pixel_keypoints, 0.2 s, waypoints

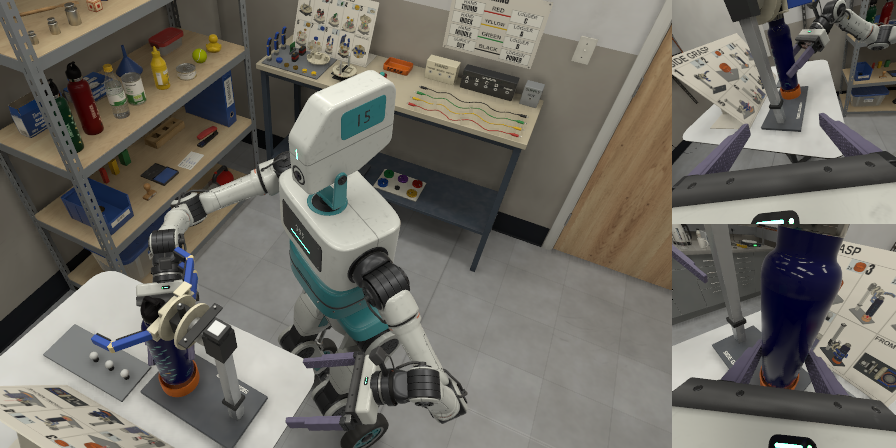R -360 293 1106, 13 96 -23, -98 10 -15, 73. L -70 347 1045, -91 17 38, 20 -63 75, 128. Base. Camera 1134, 4 -69 -72

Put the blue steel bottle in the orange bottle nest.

R333619504356696503317704505 L518744500 B500500500
